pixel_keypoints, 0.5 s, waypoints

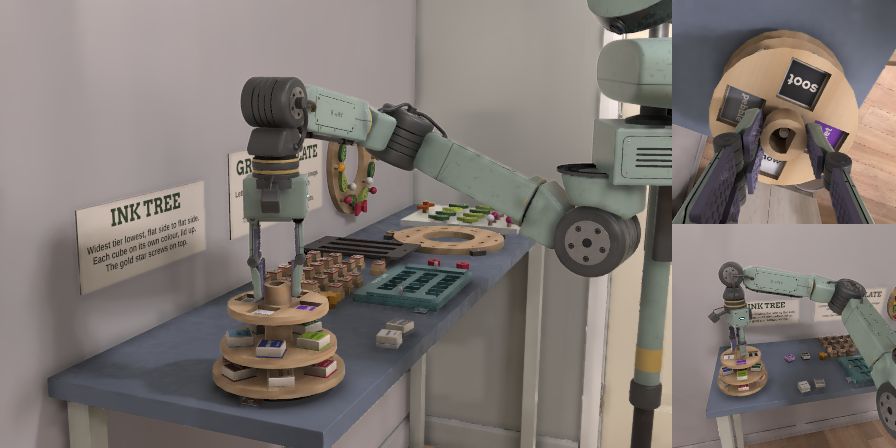R -80 80 1158, 0 98 20, 100 0 -3, 36. Camera 450, 0 -98 -19

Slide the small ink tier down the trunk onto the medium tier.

R440477505428605503455605504
